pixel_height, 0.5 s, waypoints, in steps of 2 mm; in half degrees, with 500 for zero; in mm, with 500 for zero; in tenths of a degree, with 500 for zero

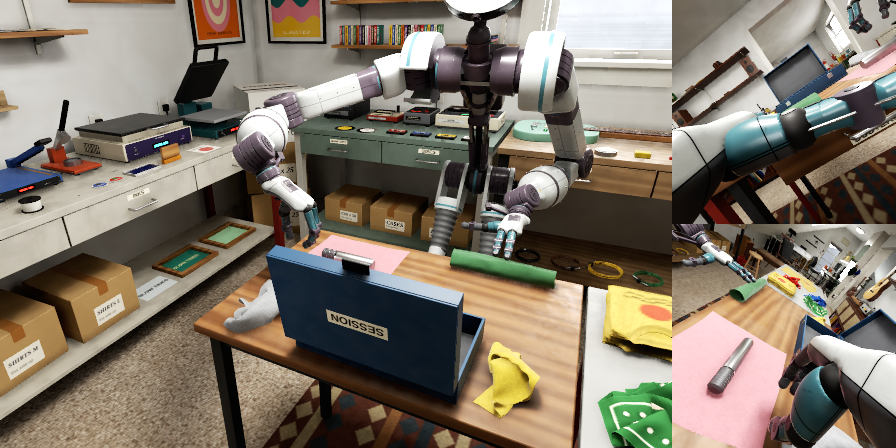R -109 538 1091, 0 100 0, 84 0 -55, 44, tips 21 26 153, 30 90 155, 6 90 154. L 476 685 1172, -20 86 -46, 37 50 78, 119, tips 154 -2 40, 37 -175 122, 6 -189 126. Base. Camera 1456, -1 42 91, 100 2 0

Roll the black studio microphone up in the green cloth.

R299236459500500500501t500500500i500500500m500500500 L501263390502500499499t500500500i500501501m500502503 B500500500
